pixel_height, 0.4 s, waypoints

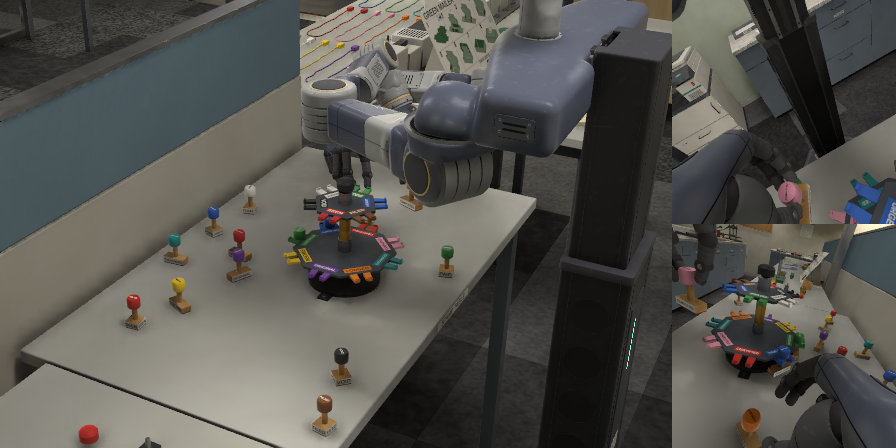R 57 912 1885, 25 89 -39, -60 -17 -78, 41, tips 15 19 125, 24 75 125, 6 75 125, -10 40 66, -22 39 60. L 153 812 1705, -9 98 -19, -87 1 50, 17, tips 15 -29 124, 24 -62 125, 7 -61 126, -10 -43 56, -22 -42 51. Base. Camera 1005, 0 47 88, 100 -1 0

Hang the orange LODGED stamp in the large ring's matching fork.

R358184092500500500501t500500500i500500500m500500500r500500500l500500500 L420216112501540500485t501486496i499505499m499507497r500500500l500500500 B500500500
